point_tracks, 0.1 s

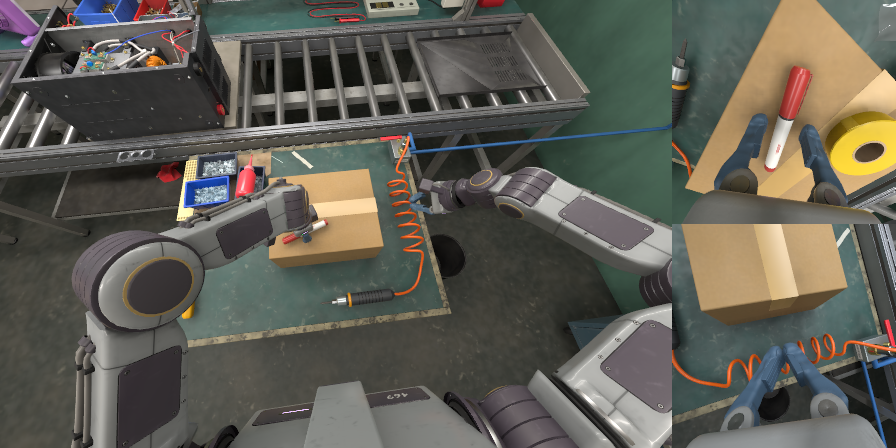R 211 -56 595, -51 7 86, -10 -99 3, 0. L -90 18 616, 0 36 93, -45 -83 32, 36. Base. Camera 1444, 0 -36 -93
0: (458.8, 193.3, 0.492)
1: (414.7, 205.5, 0.594)
2: (413.9, 198.0, 0.595)
10: (294.8, 211.7, 0.504)
11: (298.1, 220.9, 0.625)
12: (306.3, 238.1, 0.607)
base: (0.000, 0.000, 0.000)

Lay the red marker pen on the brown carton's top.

0: (458.9, 193.2, 0.492)
1: (414.8, 205.5, 0.594)
2: (413.9, 198.0, 0.595)
10: (288.4, 207.5, 0.474)
11: (293.3, 218.1, 0.595)
12: (301.7, 236.1, 0.577)
